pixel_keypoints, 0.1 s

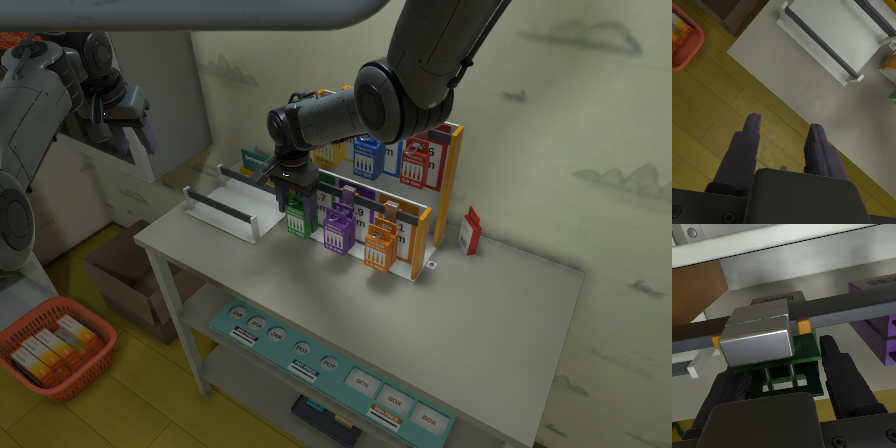R -84 -30 1006, 1 76 65, 84 34 -42, 61. L -361 -144 837, 2 49 87, 100 0 -2, 40. Base. Camera 753, -1 -76 -65

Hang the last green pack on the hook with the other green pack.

R457409500445468501477488498 L272308500 B500500500
